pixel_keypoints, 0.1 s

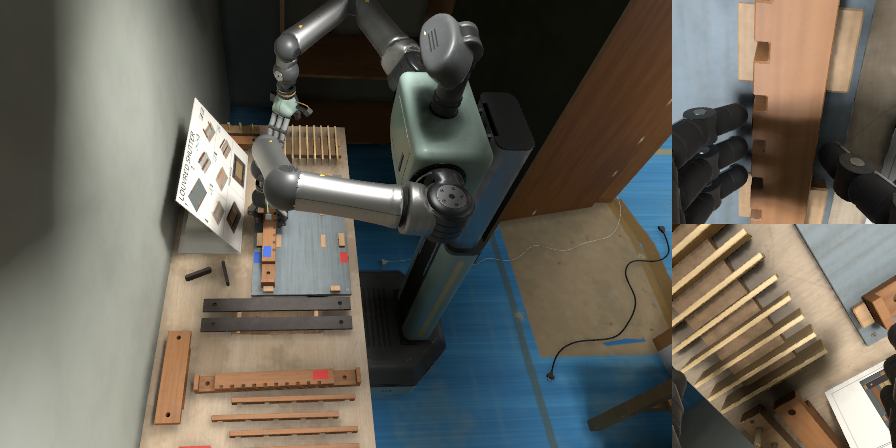R -167 -323 1625, -8 59 81, -45 70 -55, 126, tips 0 -75 145, 23 74 147, 0 74 147, -23 74 147. L -214 -17 1537, -5 60 80, -100 2 -7, 46, tips 0 32 144, 23 -32 147, 0 -32 147, -23 -31 147. Base. Camera 1289, 9 -59 -81

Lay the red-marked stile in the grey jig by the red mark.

R450315500 L430453499422490499445489499t500502501i500499500m500500500r500500500 B500500500
